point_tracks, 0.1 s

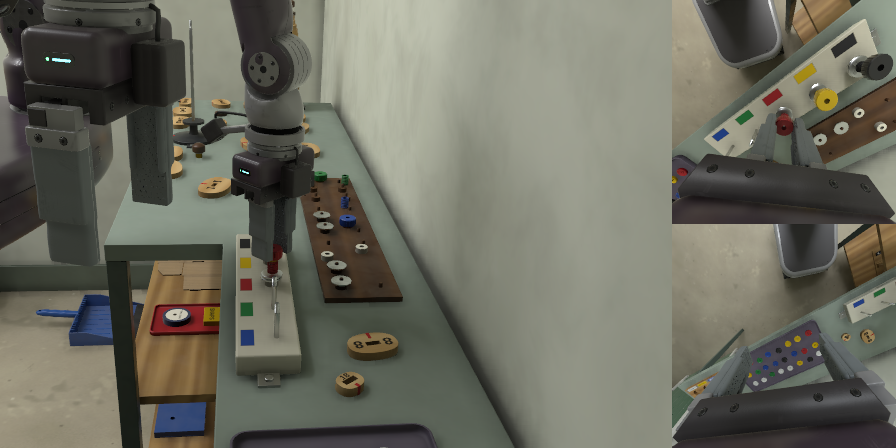R -146 -8 456, -5 92 39, 20 -37 91, 94. L -80 26 854, -6 92 39, 63 -27 73, 24. Base. Camera 442, 5 -92 -39
0: (101.7, 25.2, 0.409)
1: (68.4, 245.7, 0.404)
2: (153.8, 183.7, 0.507)
10: (273.5, 151.9, 0.807)
11: (283.2, 239.0, 0.870)
12: (258.5, 249.4, 0.838)
base: (0.000, 0.000, 0.000)

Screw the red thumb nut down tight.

0: (102.3, 25.4, 0.409)
1: (68.8, 245.9, 0.404)
2: (154.1, 183.9, 0.507)
10: (273.9, 152.4, 0.806)
11: (278.7, 243.0, 0.859)
12: (264.5, 246.0, 0.848)
